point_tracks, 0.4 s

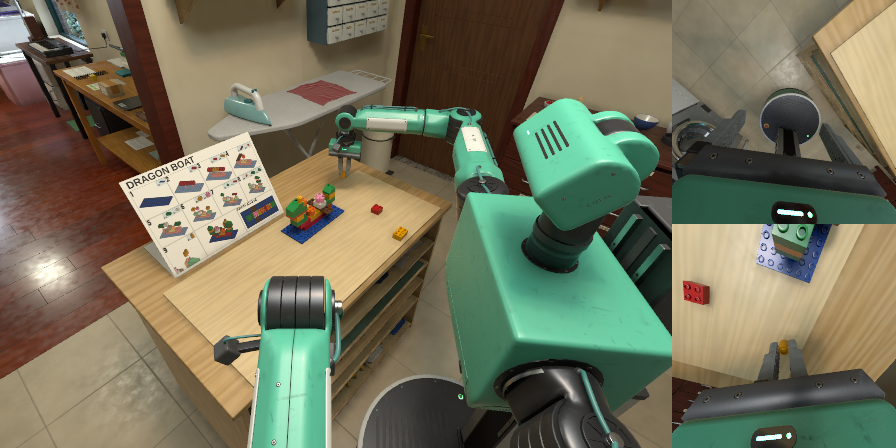R 30 -193 1299, -3 76 65, -98 -14 12, 14. L -48 254 533, -2 76 65, 0 -65 76, 110. Base. Camera 792, 3 -76 -65
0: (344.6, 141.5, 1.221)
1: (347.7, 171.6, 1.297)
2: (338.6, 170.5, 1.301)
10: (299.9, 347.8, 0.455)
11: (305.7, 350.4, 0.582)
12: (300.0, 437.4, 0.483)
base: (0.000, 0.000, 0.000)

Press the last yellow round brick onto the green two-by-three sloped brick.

0: (328.6, 142.1, 1.138)
1: (331.0, 173.5, 1.216)
2: (325.2, 174.0, 1.213)
10: (300.0, 347.5, 0.455)
11: (305.8, 350.0, 0.583)
12: (300.1, 437.0, 0.483)
